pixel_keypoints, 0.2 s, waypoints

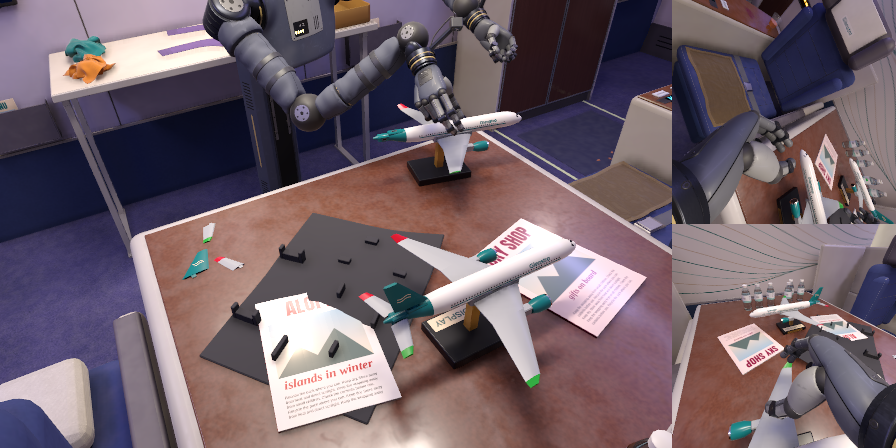R 271 -230 1099, 58 76 28, -29 51 -81, 71, tips 15 4 124, 24 90 126, 6 90 125, -10 40 66, -21 39 59. L 447 -462 1331, -18 76 -63, -92 -35 -17, 16, tips 15 -31 124, 24 -62 125, 6 -62 126, -10 -40 66, -21 -39 59. Base. Camera 1444, -7 -78 -62

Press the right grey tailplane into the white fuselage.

R590277500621334502617357498t500500500i501500500m500500500r500500501l500500499 L662210499657240499670249500t500500501i501500500m501501500l500500500 B500500452
